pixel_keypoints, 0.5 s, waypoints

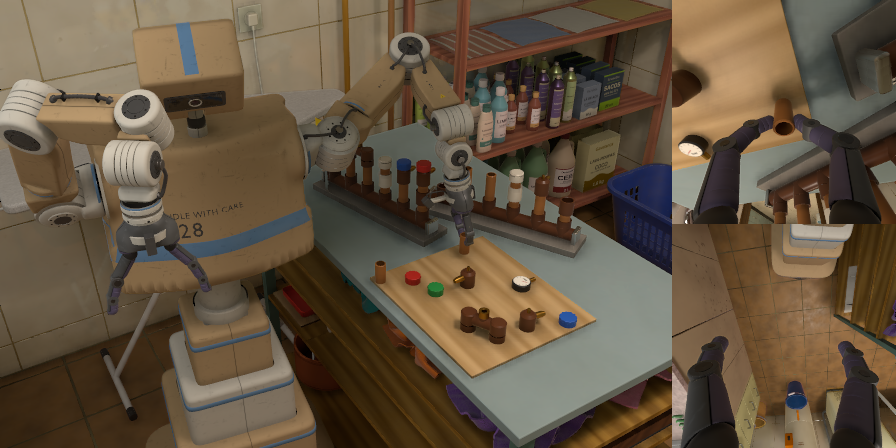R -280 113 1173, 3 84 53, 94 -21 28, 126, tips 0 -74 146, 0 74 147. L 306 31 1759, 20 81 55, -21 -51 83, 18, tips 0 17 145, 0 -17 145. Base. Camera 1826, -4 -85 -53

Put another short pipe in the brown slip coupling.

R312510500278621500369588500 L624437491629497487632504495t500460472i500553456 B500500499
